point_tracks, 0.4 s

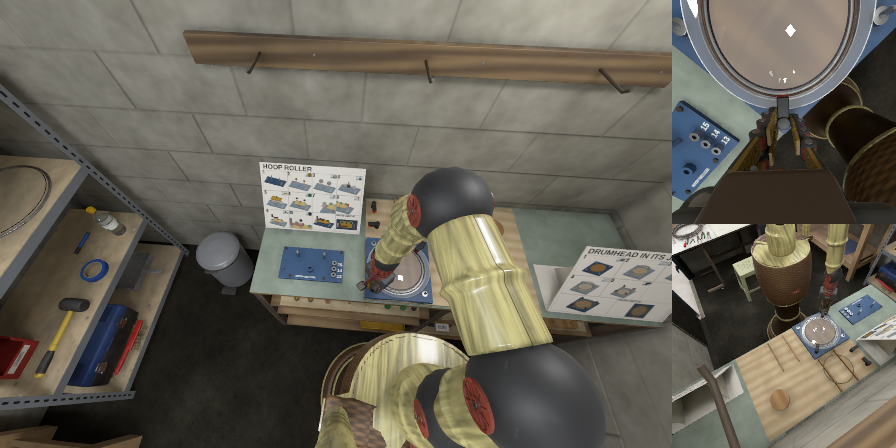R 143 236 1018, 0 50 86, 64 66 -39, 20. Base. Camera 1810, 0 -50 -87
0: (377.6, 275.0, 0.914)
1: (369.5, 281.9, 1.026)
2: (376.9, 289.9, 1.010)
base: (0.000, 0.000, 0.000)

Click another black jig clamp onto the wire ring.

0: (377.8, 275.1, 0.912)
1: (368.2, 280.5, 1.027)
2: (378.7, 291.7, 1.005)
